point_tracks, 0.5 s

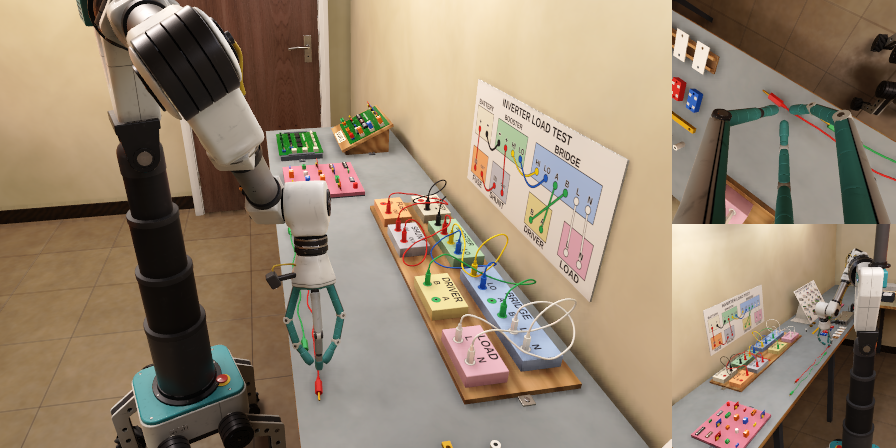R -33 249 938, 5 98 18, -11 -17 98, 19, tips 0 -16 199, 14 8 199, -13 8 200. Base. Camera 703, -2 -88 -47
0: (313.4, 296.2, 0.917)
1: (318.1, 363.5, 0.919)
2: (316.5, 354.2, 0.957)
3: (0.000, -0.016, 0.199)
4: (0.014, 0.008, 0.199)
5: (-0.013, 0.008, 0.200)
base: (0.000, 0.000, 0.000)

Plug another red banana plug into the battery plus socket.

0: (313.9, 307.2, 0.907)
1: (317.3, 375.6, 0.908)
2: (316.4, 364.9, 0.949)
3: (0.000, -0.017, 0.200)
4: (0.016, 0.009, 0.200)
5: (-0.015, 0.009, 0.200)
